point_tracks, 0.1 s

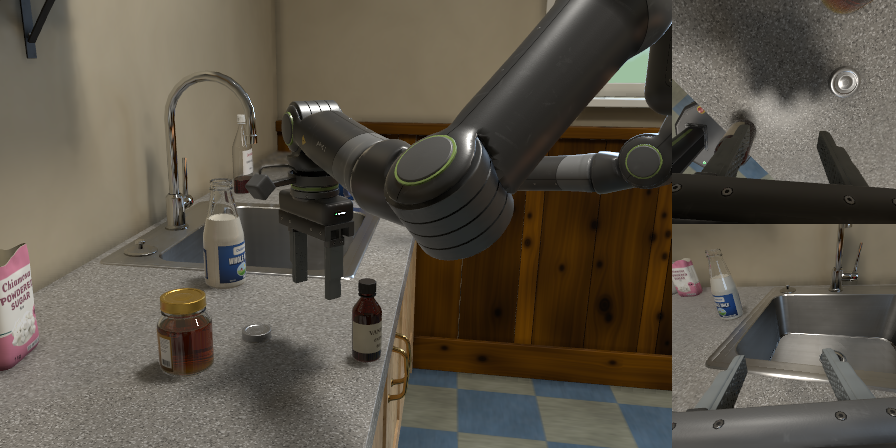R 141 -49 1292, -97 26 -1, -8 -26 96, 76. L -27 78 855, 0 96 26, -59 -21 78, 68. Camera 401, 0 -96 -26
0: (459.7, 184.2, 1.294)
1: (408.0, 204.8, 1.246)
2: (399.3, 194.2, 1.339)
10: (313.8, 194.0, 0.824)
11: (297.1, 271.3, 0.890)
12: (334.0, 289.6, 0.821)

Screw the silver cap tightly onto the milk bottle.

0: (459.8, 184.3, 1.294)
1: (408.1, 204.8, 1.246)
2: (399.3, 194.3, 1.338)
10: (297.3, 200.8, 0.835)
11: (272.8, 279.8, 0.888)
12: (326.1, 291.6, 0.845)
